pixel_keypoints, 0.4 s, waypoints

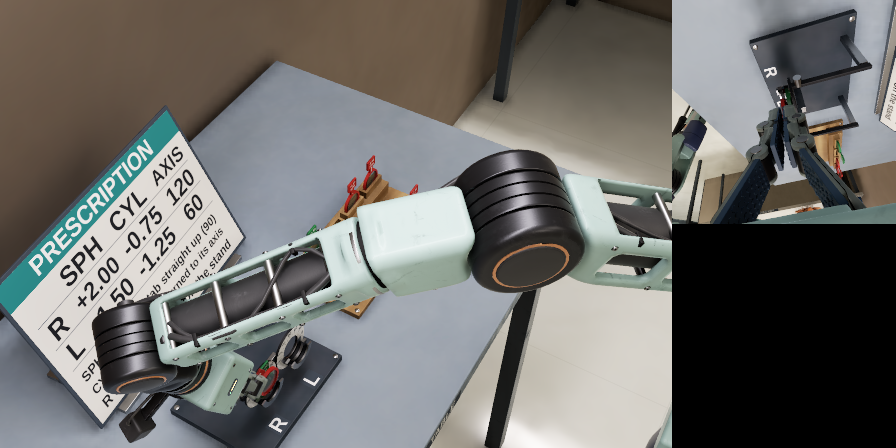R -102 187 1062, 28 27 92, -85 -37 37, 2. Base. Camera 1044, -2 -68 -74

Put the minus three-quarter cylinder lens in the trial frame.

R373722507420745507408736506 B500500500
